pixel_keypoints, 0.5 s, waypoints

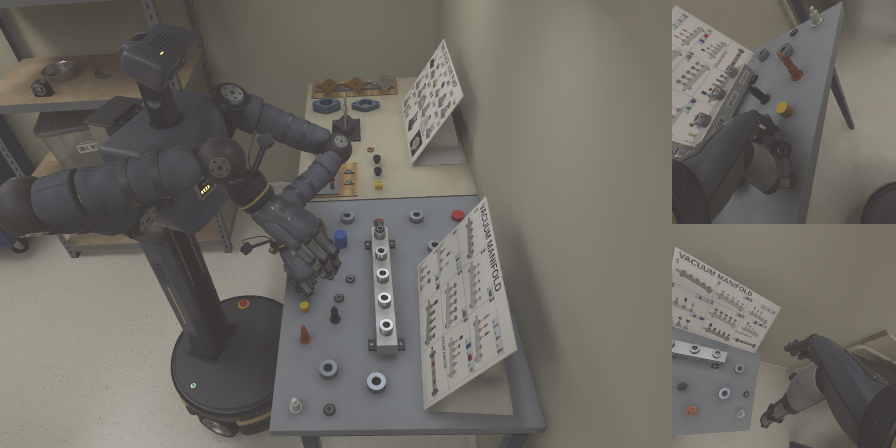R -56 55 853, 7 72 69, 93 20 -30, 96, tips 15 -12 123, 21 106 124, 4 106 125, -13 107 122, -28 104 102. L -97 184 1355, 7 72 69, -65 -49 58, 14, tips 17 -26 106, 18 -68 107, 6 -43 74, -10 -40 66, -21 -39 60. Base. Camera 1062, -7 -72 -69

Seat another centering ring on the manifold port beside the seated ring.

R459470500 L459556501462594500467602503t500499500i500504500m500500497r500500497l500500497 B500500500
